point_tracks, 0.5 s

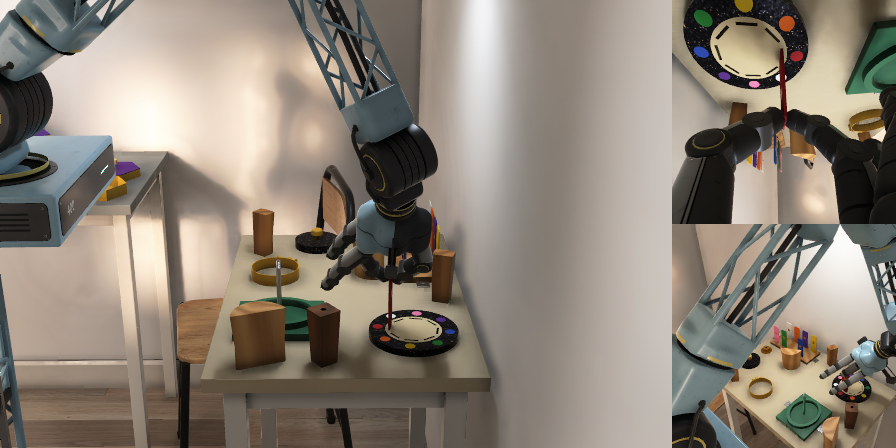R 89 79 1393, 2 60 80, -99 -10 10, 0, tips 0 -11 175, 30 99 175, 0 10 177, -30 99 175. Camera 1462, -1 -94 -34
0: (392.9, 227.7, 1.297)
1: (396.3, 272.4, 1.392)
2: (384.0, 271.1, 1.394)
3: (0.000, -0.011, 0.175)
4: (0.030, 0.099, 0.175)
5: (0.000, 0.010, 0.177)
6: (-0.030, 0.099, 0.175)

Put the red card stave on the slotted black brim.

0: (392.9, 233.3, 1.300)
1: (396.2, 277.5, 1.395)
2: (383.9, 276.2, 1.397)
3: (0.000, -0.001, 0.171)
5: (0.000, -0.005, 0.171)
